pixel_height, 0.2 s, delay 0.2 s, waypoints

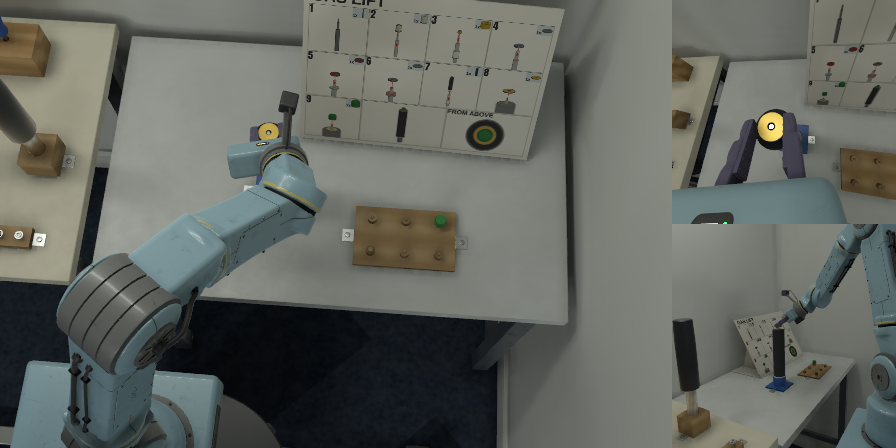R -90 1145 542, -13 58 81, 99 0 16, 30. Camera 1415, 0 95 33, 100 0 0

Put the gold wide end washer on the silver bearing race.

R278132263500500499513
